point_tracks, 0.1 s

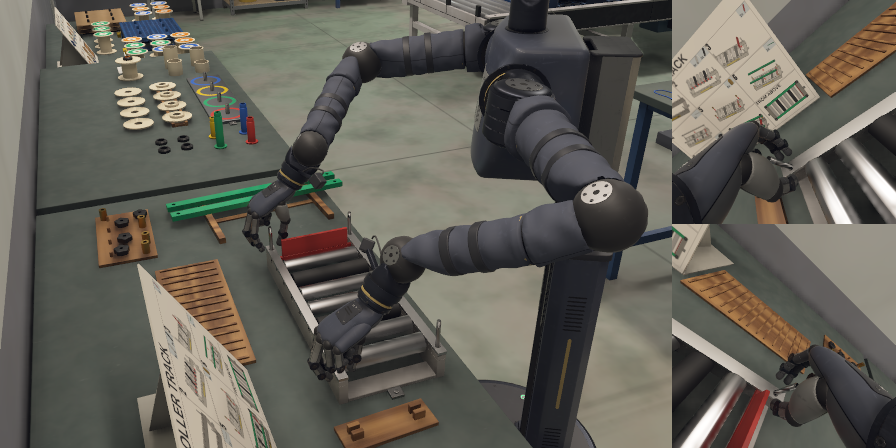R -143 39 1487, 2 87 49, -94 19 -30, 28, tips 14 25 125, 24 68 125, 7 68 125, -10 40 66, -22 40 59. L 5 238 1142, 2 87 49, 94 -18 30, 27, tips 15 -26 125, 24 -68 126, 6 -68 125, -10 -40 66, -21 -39 59. Base. Camera 830, -2 -87 -49
0: (265.2, 191.5, 1.428)
1: (279.5, 239.1, 1.494)
2: (258.3, 243.3, 1.480)
3: (0.014, 0.025, 0.125)
4: (0.024, 0.068, 0.125)
5: (0.007, 0.068, 0.125)
6: (-0.010, 0.040, 0.066)
7: (-0.022, 0.040, 0.059)
10: (336.7, 307.3, 1.084)
11: (351.1, 362.7, 1.149)
12: (324.5, 369.7, 1.135)
13: (0.015, -0.026, 0.125)
14: (0.024, -0.068, 0.126)
15: (0.006, -0.068, 0.125)
16: (-0.010, -0.040, 0.066)
17: (-0.021, -0.039, 0.059)
base: (0.000, 0.000, 0.000)

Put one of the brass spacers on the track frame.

0: (264.1, 170.1, 1.405)
1: (278.7, 219.4, 1.471)
2: (257.0, 223.5, 1.457)
3: (0.015, 0.025, 0.125)
6: (-0.010, 0.040, 0.065)
10: (336.9, 292.6, 1.071)
11: (351.3, 349.5, 1.136)
12: (324.4, 356.4, 1.122)
13: (0.015, -0.025, 0.125)
17: (-0.021, -0.039, 0.060)
